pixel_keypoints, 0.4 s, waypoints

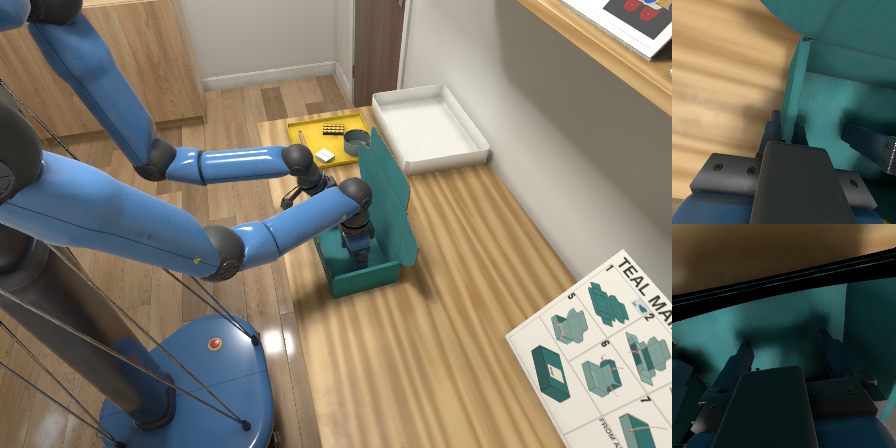R 44 86 1061, 2 66 75, 29 71 -64, 93. L -1 -33 1148, 39 51 76, 29 71 -63, 14. Base. Camera 867, -2 -66 -75

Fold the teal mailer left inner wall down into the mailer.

R517509510508529511524584508 L482454520501496521498486516 B500500500
